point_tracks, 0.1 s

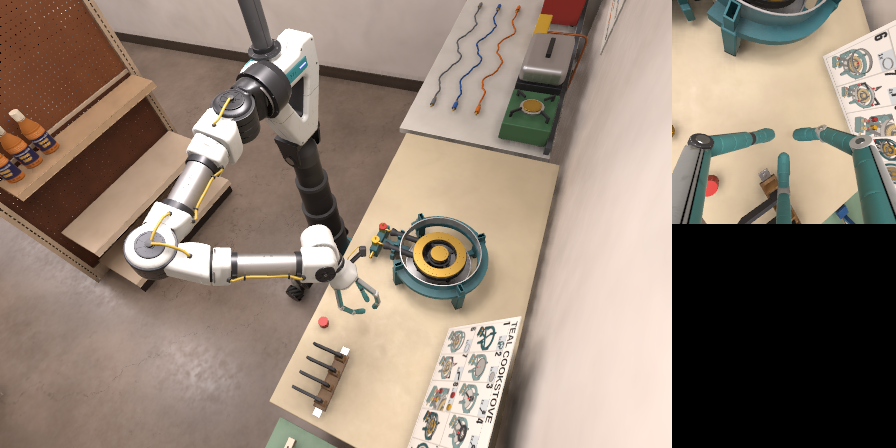R 91 232 1117, 46 63 63, 9 67 -74, 26, tips 0 -20 199, 17 10 199, -17 10 199. Base. Camera 1222, -14 -56 -82
0: (348.3, 281.7, 1.042)
1: (365.4, 297.5, 1.134)
2: (367.9, 310.7, 1.100)
3: (0.000, -0.020, 0.199)
4: (0.017, 0.010, 0.199)
5: (-0.017, 0.010, 0.199)
base: (0.000, 0.000, 0.000)

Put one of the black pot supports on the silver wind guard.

0: (329.1, 292.2, 1.033)
1: (349.2, 306.5, 1.124)
2: (348.1, 321.1, 1.094)
